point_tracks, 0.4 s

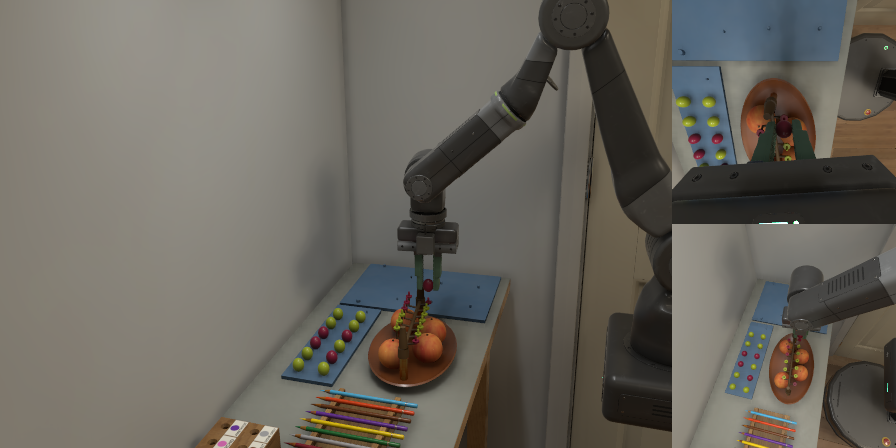R 180 115 1382, 5 94 34, 96 5 -26, 20. Camera 703, -5 -94 -34
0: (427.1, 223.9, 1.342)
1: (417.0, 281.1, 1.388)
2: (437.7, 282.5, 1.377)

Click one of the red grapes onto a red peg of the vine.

0: (427.4, 227.8, 1.344)
1: (422.4, 285.0, 1.388)
2: (432.6, 285.8, 1.382)
